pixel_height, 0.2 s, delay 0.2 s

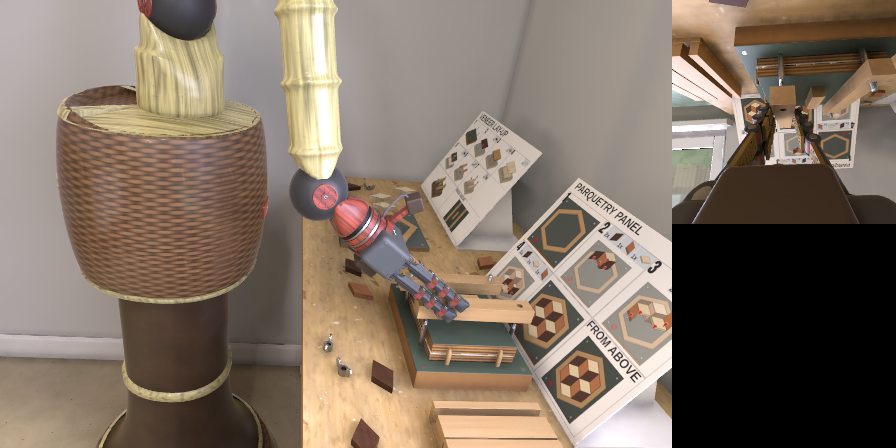R 219 424 647, 79 61 6, -7 -2 100, 29. Base. Camera 556, 4 43 90, 100 -10 0

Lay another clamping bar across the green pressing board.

R446307116502500504471 B500500500
